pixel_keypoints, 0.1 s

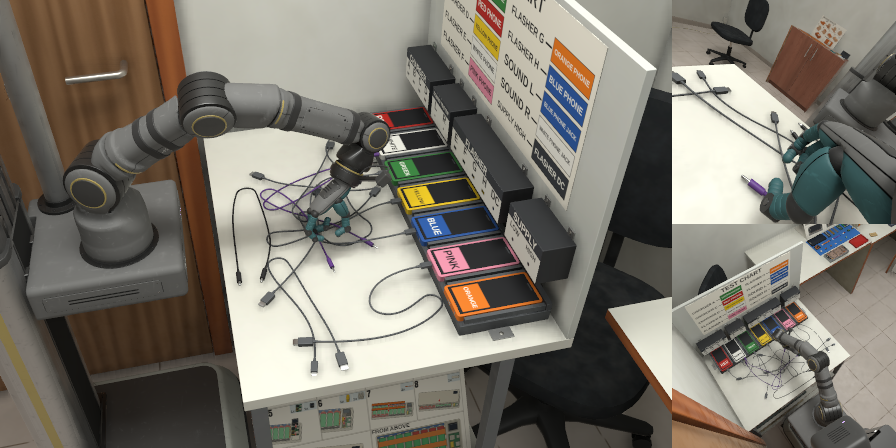R -12 30 1351, 11 89 44, -93 26 -27, 13, tips 14 22 90, 15 56 92, 6 37 62. Base. Camera 1760, -1 -76 -65

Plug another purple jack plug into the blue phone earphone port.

R485398490503480493491488491t500501500i500500500m500500500
